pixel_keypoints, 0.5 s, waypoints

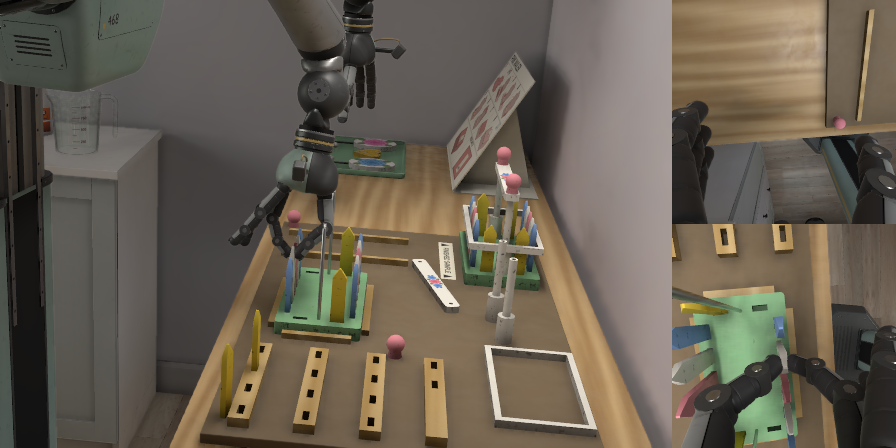R -63 36 1477, -19 98 6, -98 -19 4, 0, tips 0 -10 144, 23 86 142, 0 9 146, -23 78 145. L 31 -229 1938, -6 94 32, -24 30 -92, 126, tips 0 76 145, 23 -74 147, 0 -74 147, -23 -74 147. Base. Camera 631, 7 -95 -32

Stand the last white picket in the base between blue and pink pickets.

R472423502462542502452539502t500513493i500504497m500479488r500500500 L519233500506336500523314500 B500500500
